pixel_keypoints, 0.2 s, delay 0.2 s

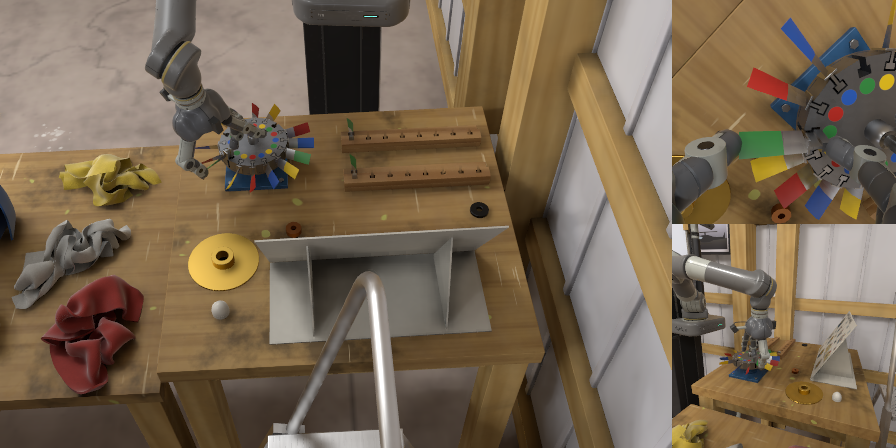R -249 -144 1549, 15 54 83, 67 -67 31, 68, tips 0 -47 176, 30 96 176, 0 45 178, -30 102 174. Base. Camera 1217, -3 -63 -77

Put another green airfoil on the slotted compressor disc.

R365350508370422509395388506t500512498i500500500m500481497r500507496
